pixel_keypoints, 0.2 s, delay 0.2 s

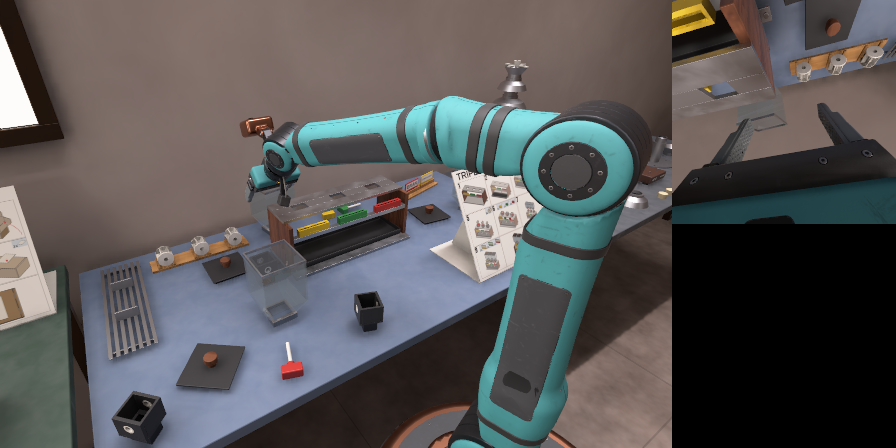R -181 -83 1035, -35 36 86, -85 27 -46, 90. Base. Camera 668, -1 -86 -50

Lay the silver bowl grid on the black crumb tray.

R442419499449444499411459499 B514511500
